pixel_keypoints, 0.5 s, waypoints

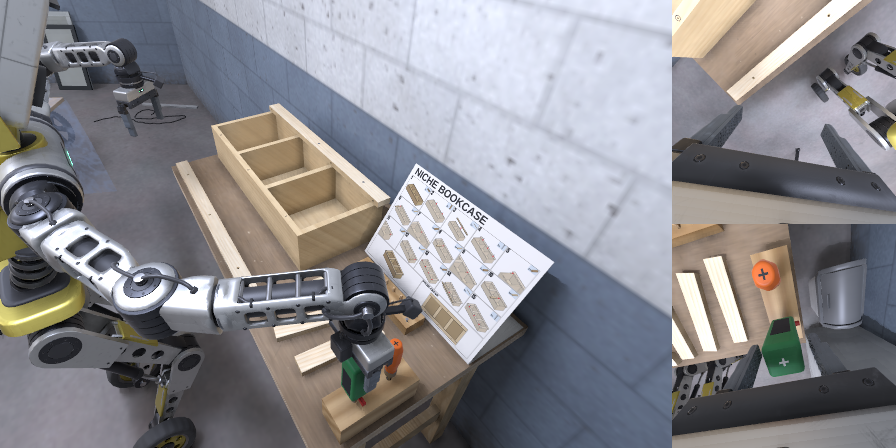R 37 245 643, 0 75 66, 53 57 -63, 66. L -586 -311 1155, 0 75 66, -32 63 -71, 110. Base. Camera 810, 1 -75 -66

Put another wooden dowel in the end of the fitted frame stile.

R529583504516620508545674511 L297292500 B500500500
